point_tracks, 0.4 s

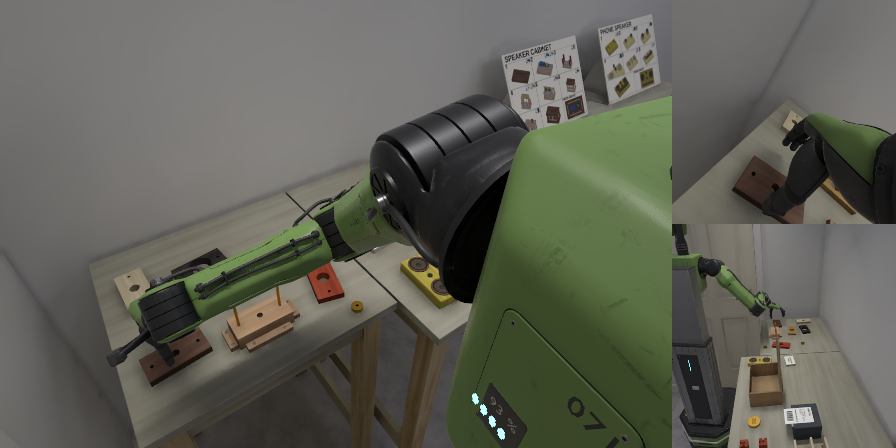R -322 210 741, -8 73 68, -66 -55 52, 80, tips 15 -1 125, 21 94 126, 4 94 125, -12 95 122. Base. Camera 686, -2 -78 -62
0: (140.1, 299.3, 0.660)
1: (168.6, 359.7, 0.715)
2: (144.5, 320.9, 0.767)
3: (0.015, -0.001, 0.125)
4: (0.021, 0.094, 0.126)
5: (0.004, 0.094, 0.125)
6: (-0.012, 0.095, 0.122)
base: (0.000, 0.000, 0.000)

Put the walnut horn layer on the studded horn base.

0: (137.7, 297.6, 0.674)
1: (168.3, 356.6, 0.729)
2: (148.4, 317.5, 0.785)
5: (0.004, 0.095, 0.125)
6: (-0.013, 0.094, 0.122)
